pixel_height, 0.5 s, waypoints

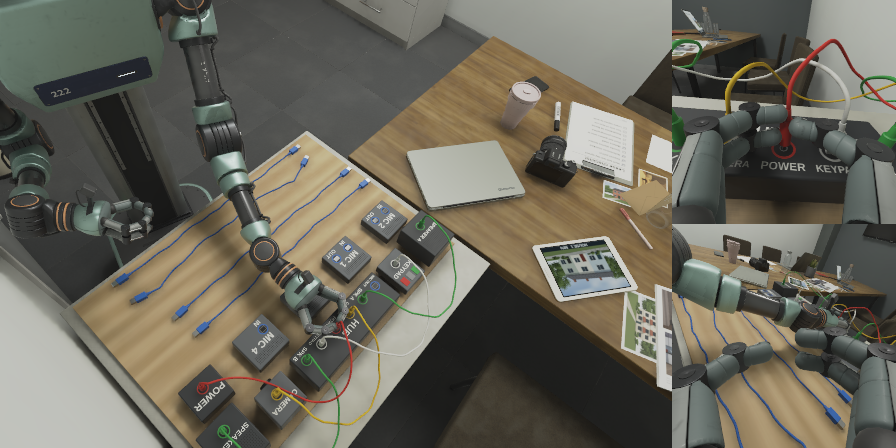R -332 820 511, 98 16 13, 17 -33 -93, 18, tips 0 -18 129, 12 17 130, -12 17 130. L 84 926 320, 74 11 -66, -66 -4 -75, 3, tips 0 13 130, 12 -5 131, -12 -9 131. Base. Camera 1006, 7 84 53, 100 -8 0

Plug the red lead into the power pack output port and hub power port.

R152218186500500500499t500500500i500501500m500501500 L337327055500500500497t500482487i500516489m500516490 B500500500
